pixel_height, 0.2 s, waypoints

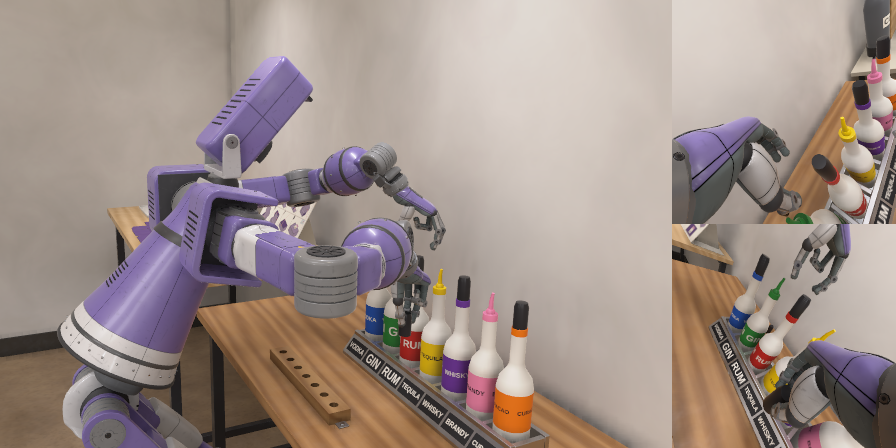R 155 475 1233, 0 100 0, 54 0 84, 18, tips 15 29 124, 23 62 126, 6 62 126, -10 43 56. L 206 366 1442, 0 100 0, -100 0 6, 52, tips 15 -13 124, 24 -80 125, 6 -80 126, -10 -40 65. Base. Camera 703, 0 22 98, 100 -2 0

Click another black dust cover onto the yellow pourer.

R420300271500515500485t502526490i498485495m500487494r500500500 L416240330500499500501t500500500m500500500r500500500 B500500500
